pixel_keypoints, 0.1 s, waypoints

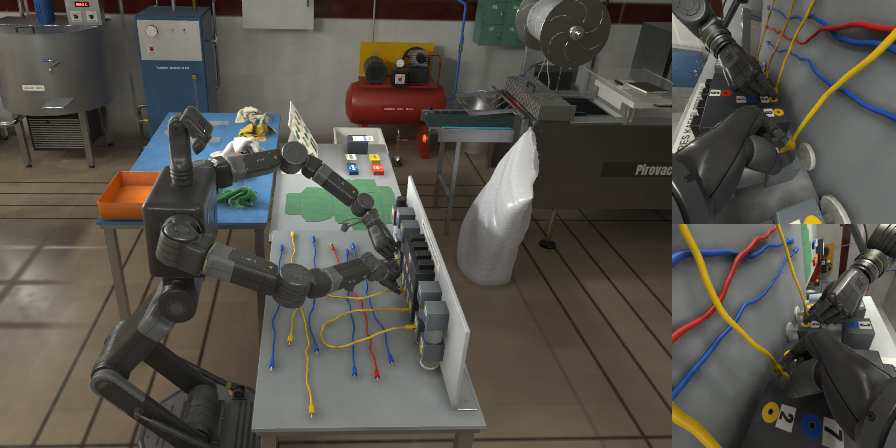R 207 217 1976, 63 65 42, -8 -48 87, 2, tips 18 35 125, 16 59 126, 7 45 63, -10 43 56, -22 42 51. L 204 124 2111, 62 69 37, 0 -48 88, 3, tips 16 -34 124, 16 -59 126, 7 -46 62, -10 -43 55, -22 -42 51. Base. Camera 1181, 3 -88 -48

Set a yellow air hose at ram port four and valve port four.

R540561500561596502561593498t500500500i500500500m500500500r500500500l500500500 L535516501555548499556550503t500501500i500500500m500501500r500500500l501500500 B500500500
